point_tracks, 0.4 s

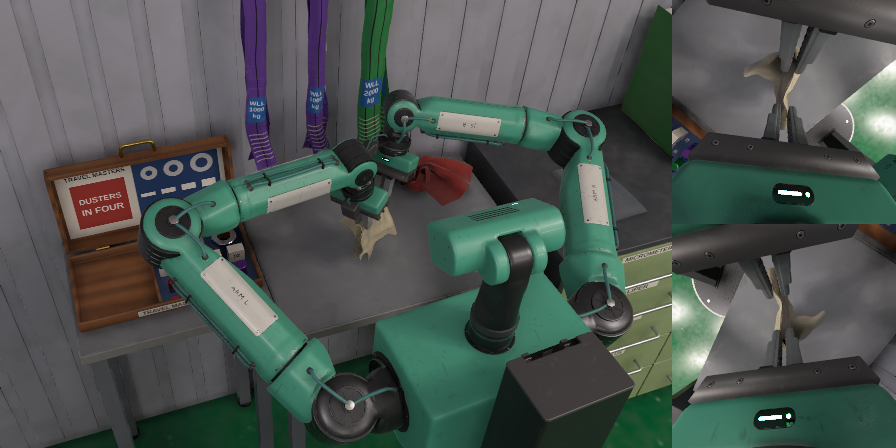R 94 -49 1652, -19 87 46, -86 -37 35, 7. L 58 -6 1610, 12 52 85, 86 38 -35, 11. Base. Camera 1282, 3 -71 -70
0: (390.9, 149.4, 1.597)
1: (384.1, 202.6, 1.647)
2: (373.1, 198.1, 1.656)
10: (356.9, 188.4, 1.509)
11: (369.0, 222.9, 1.605)
12: (356.1, 217.3, 1.616)
base: (0.000, 0.000, 0.000)

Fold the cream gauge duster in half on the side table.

0: (379.2, 154.7, 1.544)
1: (368.9, 208.5, 1.597)
2: (359.5, 202.9, 1.608)
10: (332.8, 191.7, 1.474)
11: (347.3, 228.0, 1.567)
12: (337.8, 222.0, 1.579)
